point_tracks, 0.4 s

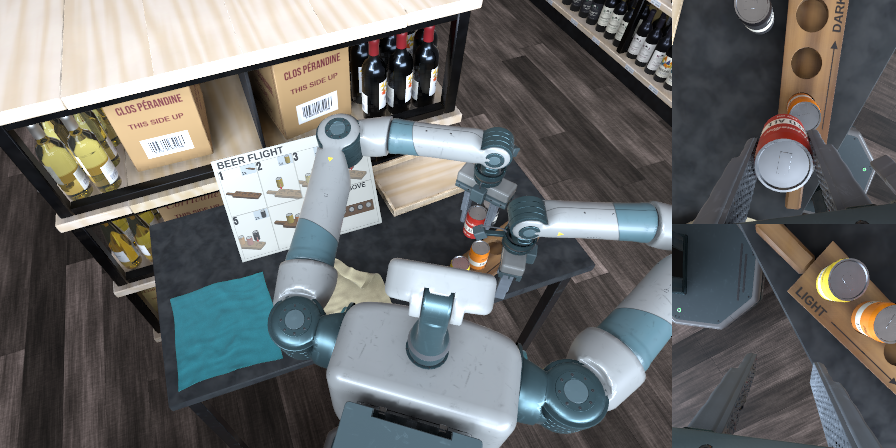R 403 141 1193, 7 60 80, 31 -77 55, 58. L 356 -5 1252, 6 61 79, 78 47 -41, 50. Base. Camera 1205, -7 -60 -80
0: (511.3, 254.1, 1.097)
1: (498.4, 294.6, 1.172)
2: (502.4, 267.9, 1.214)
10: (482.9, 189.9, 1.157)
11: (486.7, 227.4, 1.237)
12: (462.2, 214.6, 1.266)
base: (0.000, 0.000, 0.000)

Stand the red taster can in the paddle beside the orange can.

0: (511.3, 254.2, 1.097)
1: (498.4, 294.7, 1.172)
2: (502.5, 268.0, 1.214)
10: (513.5, 187.1, 1.188)
11: (513.8, 224.2, 1.268)
12: (492.5, 210.8, 1.298)
